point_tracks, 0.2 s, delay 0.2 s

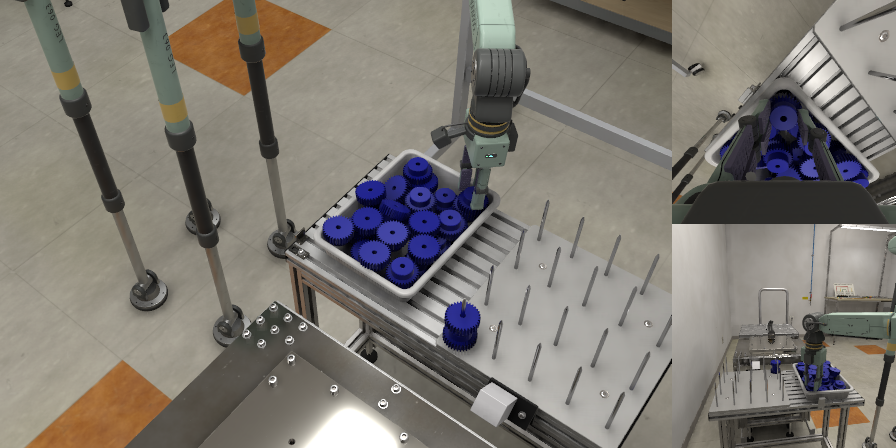R 234 -56 1291, 0 66 75, 8 75 -66, 34. Base. Camera 1016, -4 -66 -75
0: (484.3, 136.4, 1.201)
1: (470.9, 178.1, 1.309)
2: (477.3, 201.2, 1.274)
base: (0.000, 0.000, 0.000)

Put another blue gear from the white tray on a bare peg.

0: (486.2, 120.0, 1.174)
1: (474.3, 170.9, 1.271)
2: (476.8, 179.8, 1.258)
